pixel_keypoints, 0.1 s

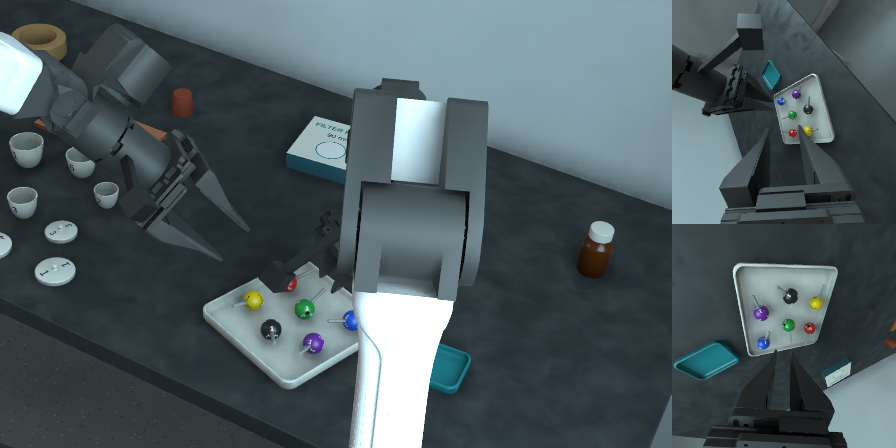R -5 57 1180, -12 44 89, -57 -76 30, 18. L -110 14 1129, 68 56 48, -67 73 9, 38. Camera 852, 8 -79 -61

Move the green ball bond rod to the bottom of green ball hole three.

R497513527498597527473562525 L316408516391535515428473509
